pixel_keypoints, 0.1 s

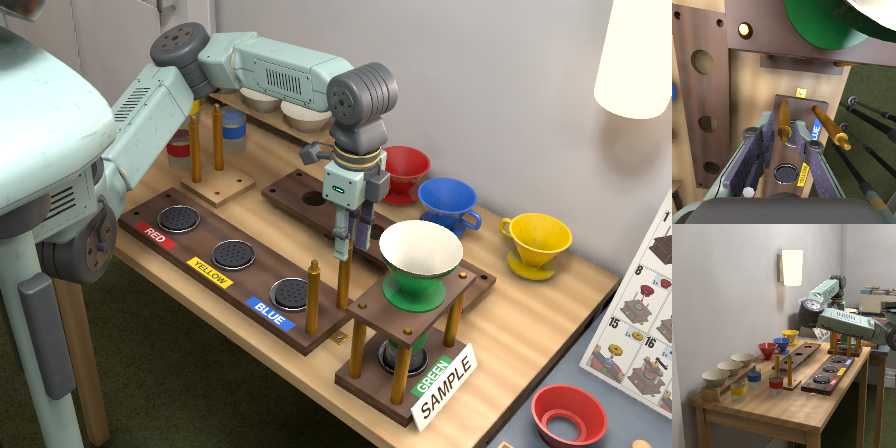R 18 26 1170, -6 78 63, -53 51 -68, 26. Base. Camera 906, 6 -78 -62

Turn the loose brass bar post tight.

R517425500516511501506540499 B500500500
